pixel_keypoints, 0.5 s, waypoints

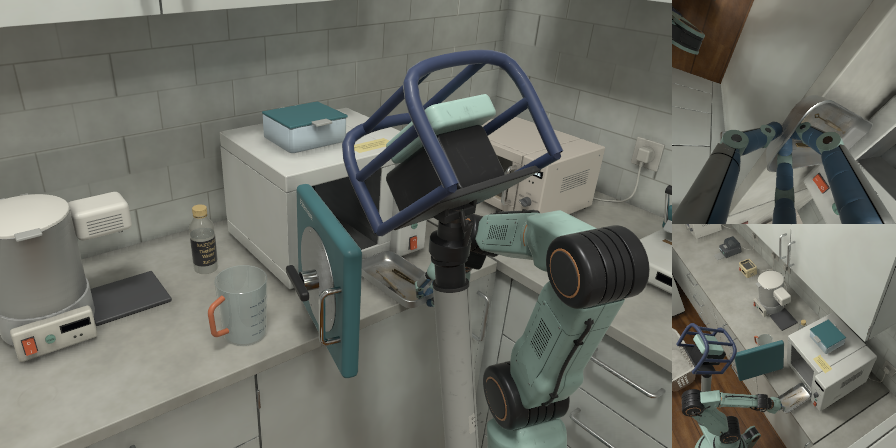R 211 166 1333, -30 58 76, -51 -77 38, 4, tips 0 -11 147, 8 6 148, -8 6 148. Camera 794, 1 -88 -47

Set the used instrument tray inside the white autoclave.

R614564497597618494585592501t500526482i470481472m530481472
